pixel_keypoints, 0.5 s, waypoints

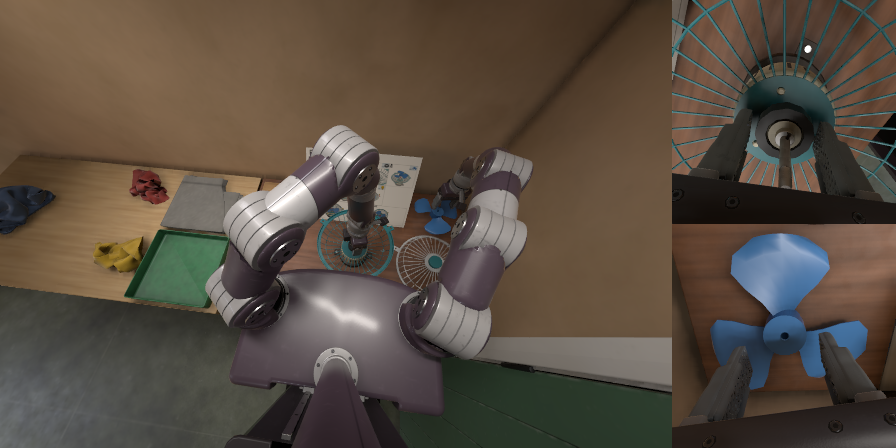R 440 -77 918, 0 45 89, -100 3 -1, 63. L 69 74 817, 0 45 89, 13 88 -45, 58. Base. Camera 870, 0 -45 -89

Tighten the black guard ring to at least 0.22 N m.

R619445500 L521508500519536511516523489 B500500500
